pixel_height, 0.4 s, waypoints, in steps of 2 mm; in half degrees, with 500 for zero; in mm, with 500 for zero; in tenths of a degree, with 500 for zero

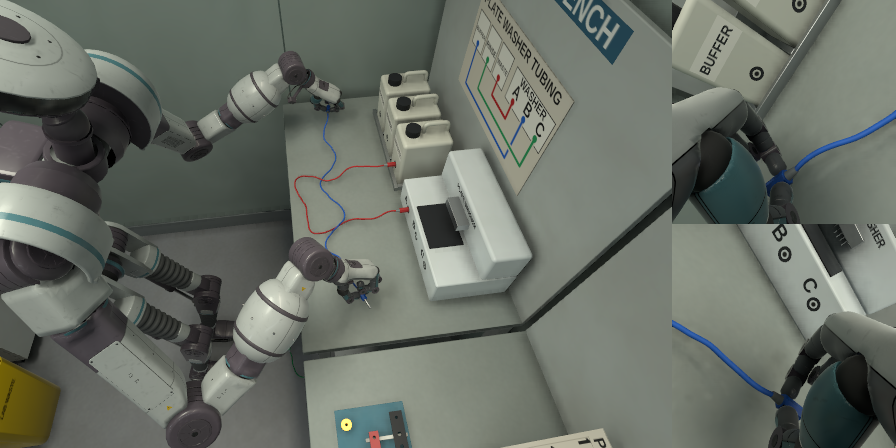R 65 995 434, 14 94 -30, 91 -1 42, 0, tips 24 43 133, 28 72 135, 9 54 80. L -38 996 1212, 0 94 35, -100 -2 5, 1, tips 24 -43 133, 27 -72 135, 9 -55 79. Base. Camera 1894, -1 83 56, 100 1 0

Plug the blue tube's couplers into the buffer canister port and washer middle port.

R370278452492459509501t502512495i502488494m500502498 L336109454507544512499t502488494i503512493m500499500 B500500500
